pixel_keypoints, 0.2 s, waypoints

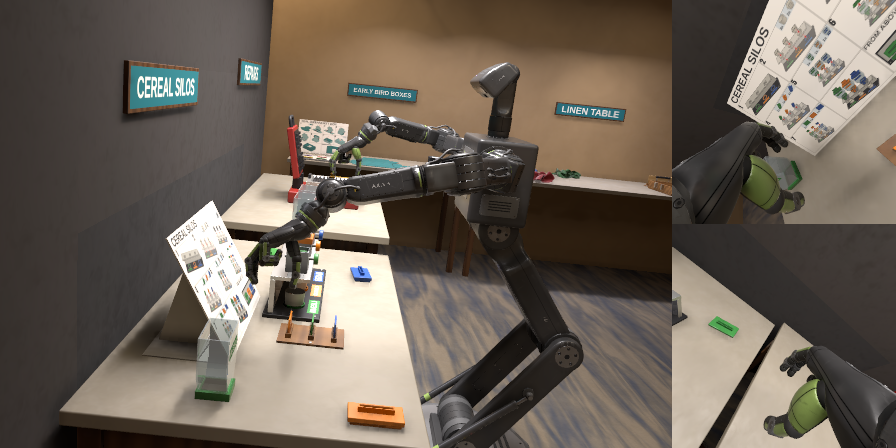R 36 -193 2259, -9 97 23, -99 -10 3, 67, tips 15 5 124, 24 88 125, 6 88 125, -10 40 66, -21 39 59. L -134 122 1316, -11 98 -14, 99 11 -2, 68, tips 15 -5 125, 24 -88 125, 6 -88 125, -10 -41 66, -22 -39 60. Base. Camera 605, 10 -97 -22

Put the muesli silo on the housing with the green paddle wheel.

R512373500519423500498419500t500500500i500500500m500500500l500500500 L442511489453597488416590488t500500500i500499500m500499500r500500500l500500500 B500500500
